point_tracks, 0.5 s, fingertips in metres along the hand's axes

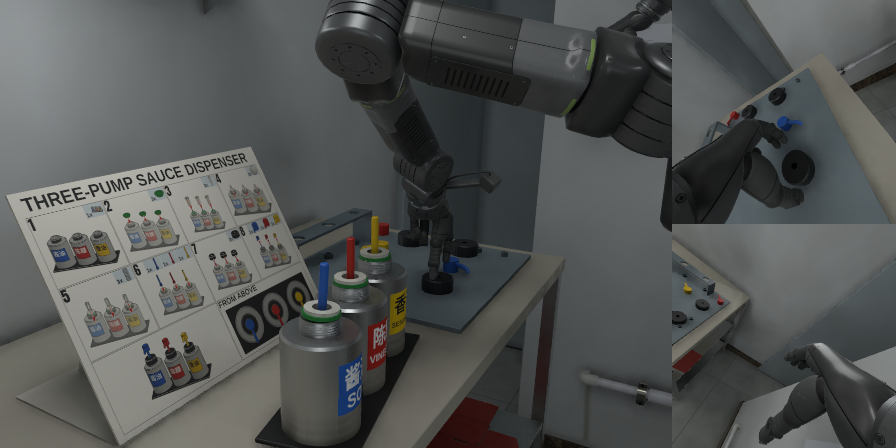R 623 -341 1405, 0 96 27, -83 -16 54, 96, tips 15 -12 123, 21 106 124, 4 106 125, -13 107 122, -28 104 102. L 179 68 1094, 0 96 27, -30 26 -92, 71, tips 15 -4 125, 24 -89 126, 6 -90 126, -10 -40 66, -21 -39 59. Base. Camera 421, 0 -96 -27
0: (617.3, 16.6, 1.373)
1: (638.5, 73.1, 1.374)
2: (583.7, 71.8, 1.437)
3 thumb: (0.015, -0.012, 0.123)
4 index: (0.021, 0.106, 0.124)
5 middle: (0.004, 0.106, 0.125)
6 ring: (-0.013, 0.107, 0.122)
7 little: (-0.028, 0.104, 0.102)
10: (439.8, 195.5, 1.061)
11: (432.8, 270.4, 1.053)
12: (440.6, 254.0, 1.136)
13 thumb: (0.015, -0.004, 0.125)
14 index: (0.024, -0.089, 0.126)
15 middle: (0.006, -0.090, 0.126)
16 ring: (-0.010, -0.040, 0.066)
17 little: (-0.021, -0.039, 0.059)
base: (0.000, 0.000, 0.000)

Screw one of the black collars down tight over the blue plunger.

0: (617.3, 16.6, 1.373)
1: (638.5, 73.1, 1.374)
2: (583.8, 71.8, 1.437)
10: (440.8, 204.3, 1.064)
11: (433.1, 278.8, 1.056)
12: (441.1, 262.4, 1.137)
13 thumb: (0.015, -0.005, 0.125)
14 index: (0.024, -0.087, 0.126)
15 middle: (0.006, -0.086, 0.126)
16 ring: (-0.010, -0.040, 0.065)
